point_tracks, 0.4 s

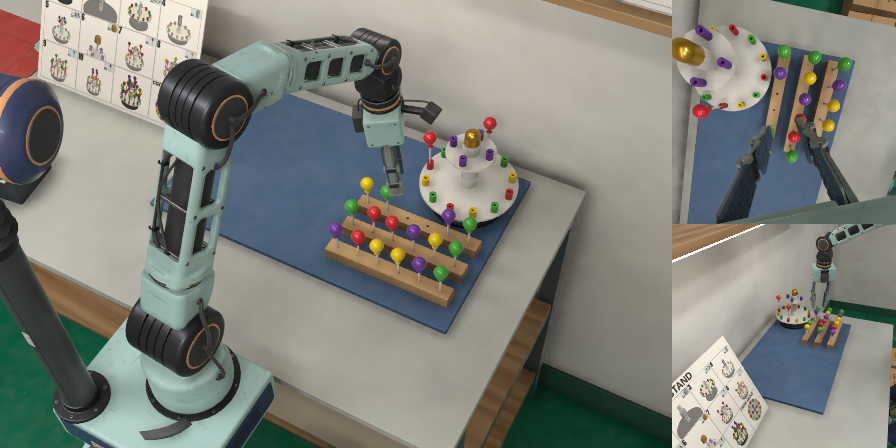R 104 -85 1631, 17 62 77, -5 78 -62, 39. Base. Camera 1421, -6 -62 -78
0: (385.7, 126.4, 1.539)
1: (394.9, 161.7, 1.649)
2: (394.6, 187.0, 1.613)
base: (0.000, 0.000, 0.000)

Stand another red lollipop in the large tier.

0: (376.1, 153.7, 1.546)
1: (387.8, 187.1, 1.655)
2: (385.7, 212.8, 1.619)
